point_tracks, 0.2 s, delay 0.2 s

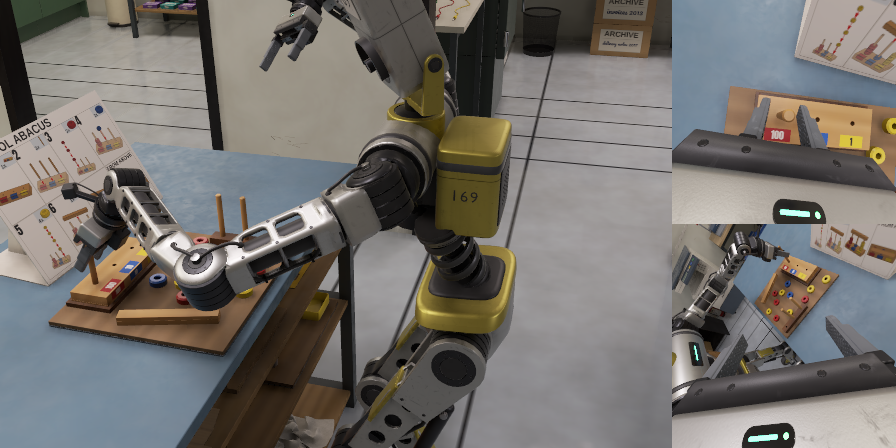R -125 -362 1765, -41 86 -32, -58 3 82, 110. L -475 67 1543, -49 65 59, 37 -45 81, 38. Base. Camera 885, -3 -88 -48
0: (301.3, 16.5, 1.803)
1: (294.1, 52.7, 1.711)
2: (263.3, 64.2, 1.818)
10: (108.2, 217.0, 1.472)
11: (97.1, 250.3, 1.566)
12: (78.4, 265.0, 1.519)
base: (0.000, 0.000, 0.000)

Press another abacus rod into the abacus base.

0: (301.3, 16.4, 1.802)
1: (294.1, 52.7, 1.711)
2: (263.4, 64.2, 1.817)
10: (143.0, 211.5, 1.459)
11: (131.4, 244.3, 1.555)
12: (112.4, 258.9, 1.509)
